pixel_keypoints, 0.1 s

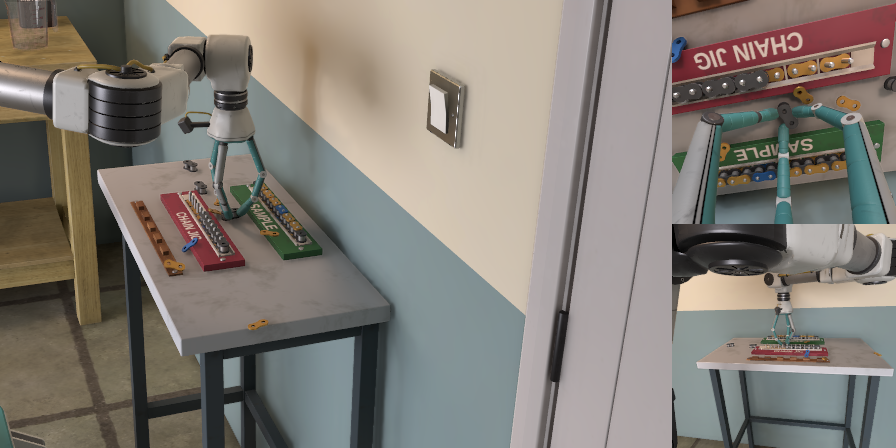R -192 -25 1869, -3 91 40, 33 -37 87, 18, tips 0 -15 198, 16 9 200, -12 6 199. Base. Camera 756, 3 -91 -40

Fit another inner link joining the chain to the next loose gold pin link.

R394380497394474501398467494t500502499i494497498m504500499
